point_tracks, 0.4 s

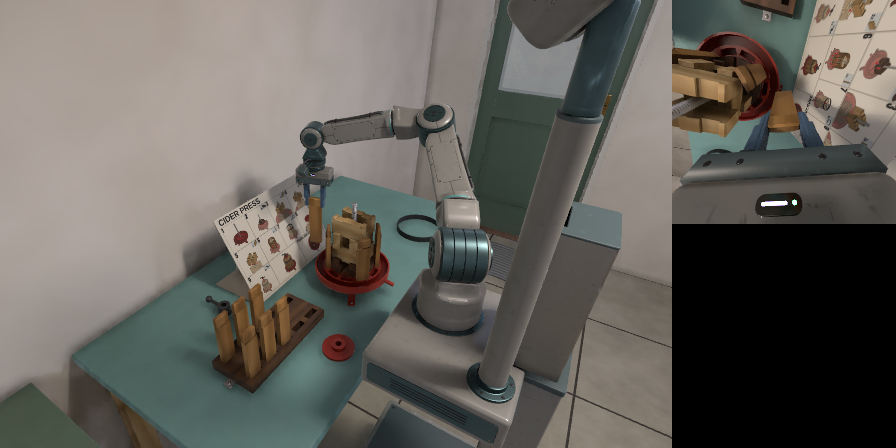R -67 -71 1306, -1 85 52, -97 -14 21, 40. Base. Camera 894, 1 -85 -53
0: (313.6, 166.9, 1.243)
1: (323.1, 202.3, 1.299)
2: (305.5, 200.0, 1.312)
base: (0.000, 0.000, 0.000)

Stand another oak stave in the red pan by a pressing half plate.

0: (336.6, 167.4, 1.272)
1: (343.3, 200.0, 1.341)
2: (329.0, 201.8, 1.329)
